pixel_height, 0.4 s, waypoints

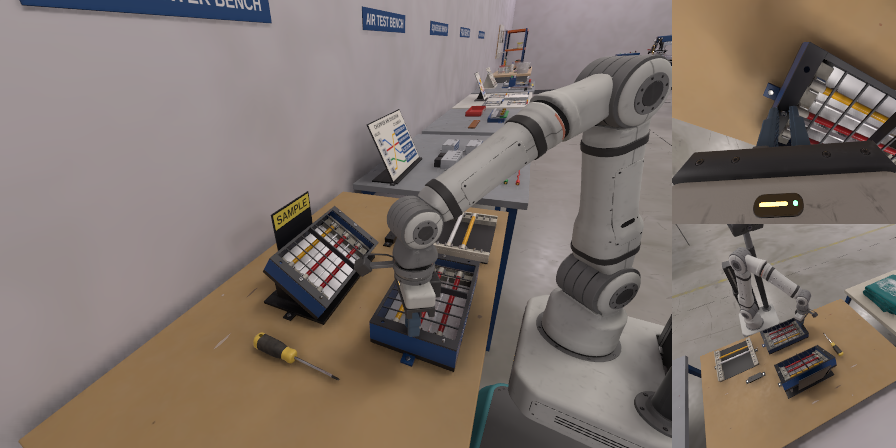R 107 459 443, 1 100 0, -2 0 100, 13. Base. Camera 532, -4 46 89, 100 8 0

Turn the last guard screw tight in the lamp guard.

R411325073500500500487 B500500500
